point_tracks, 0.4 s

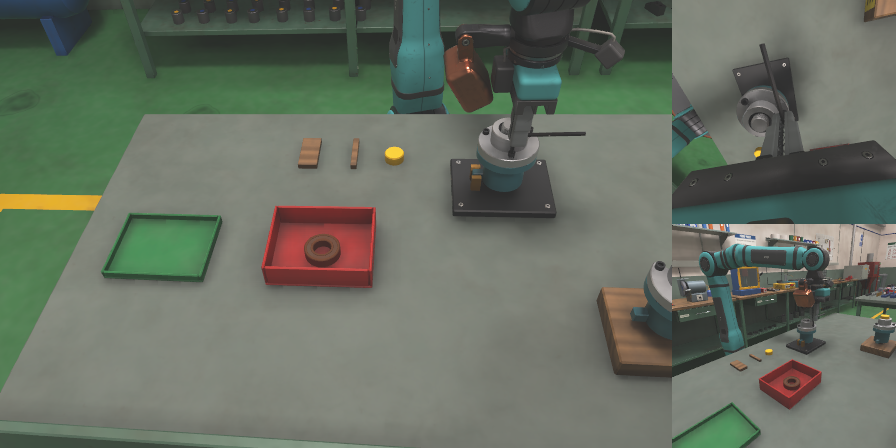R 246 -121 809, 6 68 73, -6 73 -68, 4. Camera 662, -7 -68 -73
0: (533.0, 54.6, 0.722)
1: (515.7, 127.9, 0.817)
2: (518.4, 139.1, 0.801)

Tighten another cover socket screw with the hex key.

0: (531.6, 57.0, 0.718)
1: (522.2, 132.3, 0.809)
2: (510.3, 137.7, 0.804)
